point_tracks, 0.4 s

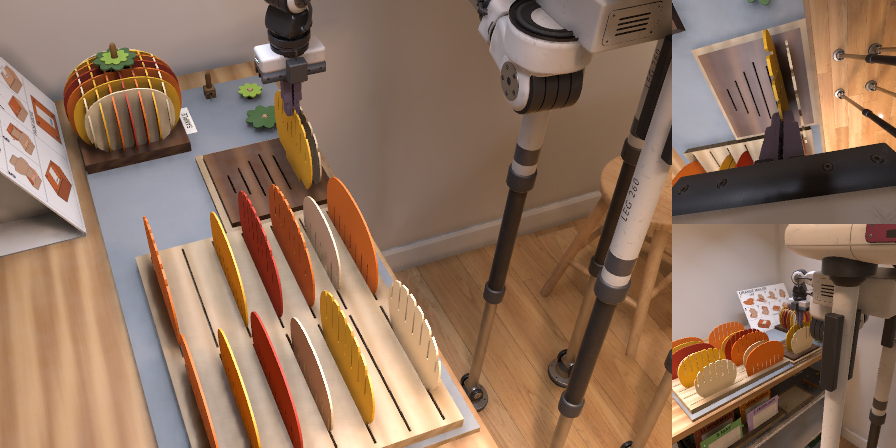R -77 -204 1431, -1 72 69, 93 -25 27, 2. Base. Camera 1016, 1 -72 -69
0: (288.5, 45.8, 1.348)
1: (284.6, 107.1, 1.428)
2: (296.6, 104.4, 1.434)
base: (0.000, 0.000, 0.000)

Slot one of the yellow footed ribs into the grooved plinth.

0: (288.9, 51.9, 1.356)
1: (285.4, 112.4, 1.436)
2: (296.3, 110.0, 1.442)
